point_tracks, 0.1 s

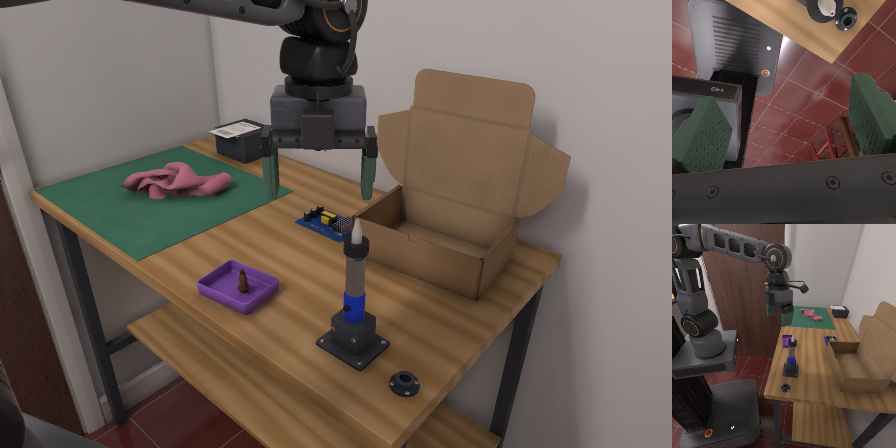R -18 -46 572, -1 87 49, 100 1 0, 94. Camera 510, 1 -88 -48
0: (317.8, 73.4, 0.513)
1: (268.1, 181.7, 0.571)
2: (369.3, 182.4, 0.572)

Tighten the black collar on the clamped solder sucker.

done
